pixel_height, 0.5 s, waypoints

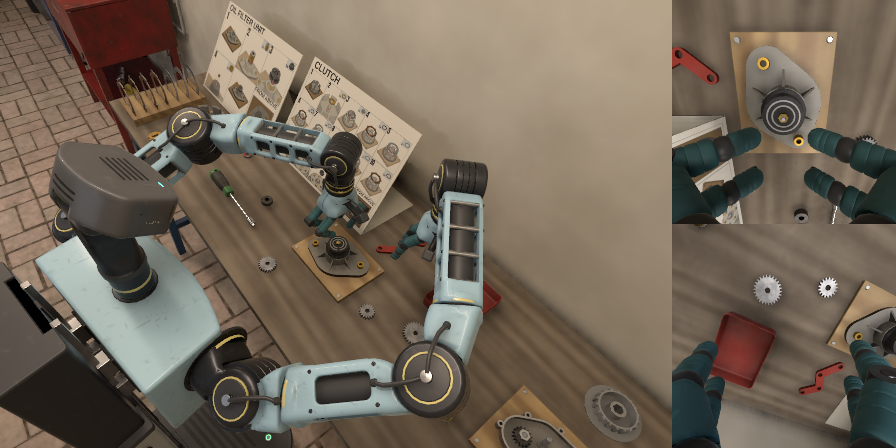R 220 670 477, 0 100 0, -88 0 48, 112, tips 19 -66 131, 19 66 131, -19 66 131, -19 -66 131. L 37 737 608, 0 100 0, -80 0 -60, 33, tips 19 25 109, 19 -24 109, -19 -24 109, -19 24 109. Base. Camera 850, 4 76 65, 100 -5 0

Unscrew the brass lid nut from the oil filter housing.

R429260181500500500500t500500500i500500500m500500500r500500500 L336231094500535500490t500493500i500507500m500507500r500493500 B500500500
